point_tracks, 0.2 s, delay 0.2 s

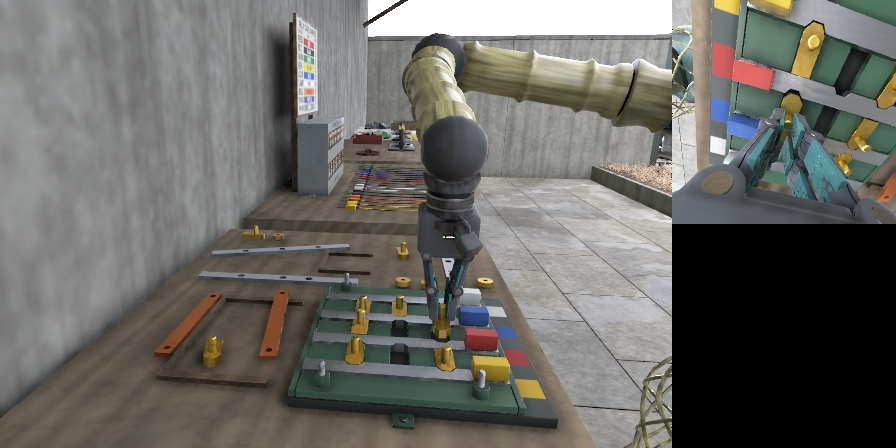R 157 115 735, 1 92 39, -99 -3 12, 11. Base. Camera 373, 1 -97 -26
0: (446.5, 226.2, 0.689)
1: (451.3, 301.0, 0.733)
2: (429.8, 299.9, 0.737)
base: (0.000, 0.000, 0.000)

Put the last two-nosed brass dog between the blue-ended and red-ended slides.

0: (446.2, 231.7, 0.688)
1: (447.7, 306.4, 0.732)
2: (434.0, 305.8, 0.735)
